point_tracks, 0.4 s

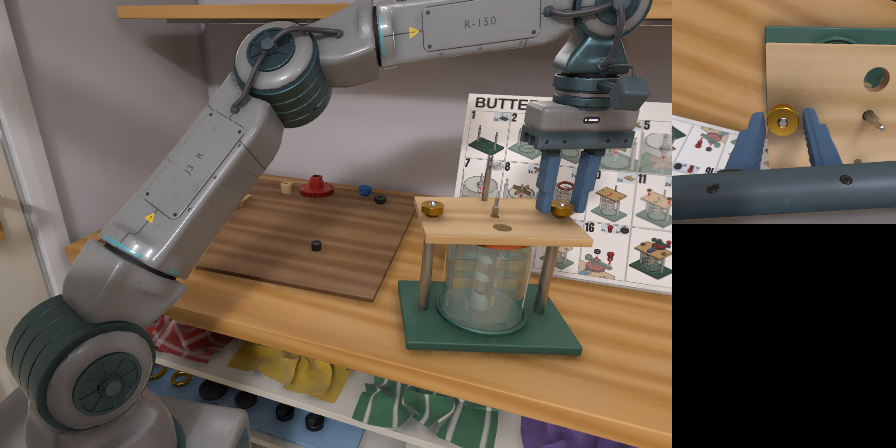R 282 -28 565, 0 91 41, -100 2 -5, 33. Base. Camera 390, 0 -91 -42
0: (581.2, 103.0, 0.516)
1: (580.9, 200.5, 0.566)
2: (539.4, 201.4, 0.564)
base: (0.000, 0.000, 0.000)

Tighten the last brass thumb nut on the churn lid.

0: (582.1, 103.6, 0.515)
1: (564.6, 195.3, 0.584)
2: (557.1, 208.3, 0.544)
